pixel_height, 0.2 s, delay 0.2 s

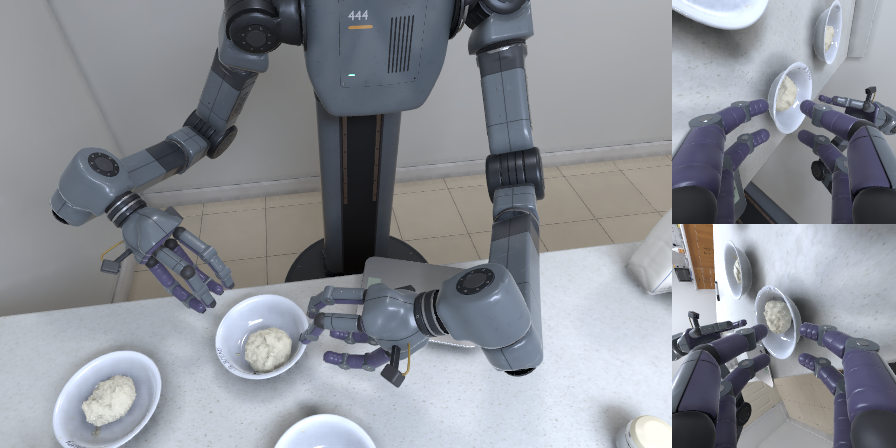R -228 615 420, 66 63 -42, -53 78 34, 38, tips 22 -29 176, 22 29 176, -22 29 176, -22 -29 176. L -33 615 338, -78 60 18, -58 -80 13, 39, tips 22 29 176, 22 -29 176, -22 -29 176, -22 29 176. Camera 707, -2 73 68, 100 2 0

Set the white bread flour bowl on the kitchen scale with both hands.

R227311051500500500484t500508500i500492500m500492500r500508500 L307342051500500500484t500492500i500508500m500508500r500492500
